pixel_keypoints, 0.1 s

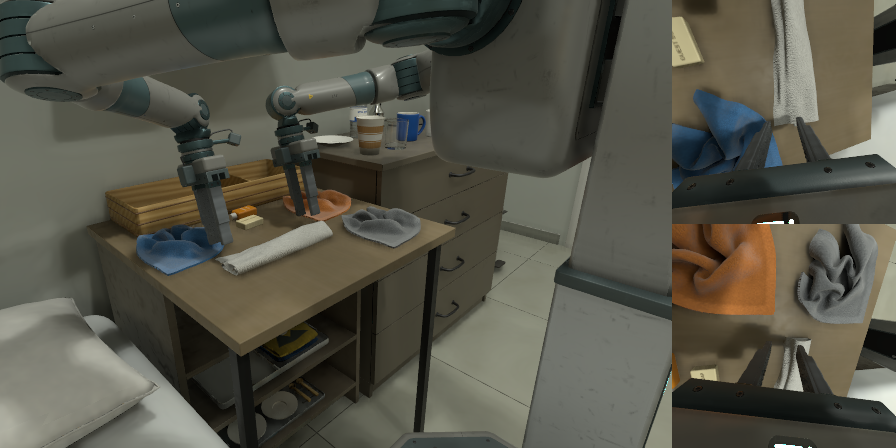R -70 -33 1031, 21 96 17, 66 -1 -75, 46. L -244 30 882, 21 96 17, 66 -1 -75, 46. Base. Camera 1160, -1 -93 -37

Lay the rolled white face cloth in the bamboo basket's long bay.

R469402475465474492488478479 L377432464400522469379514485 B500500500
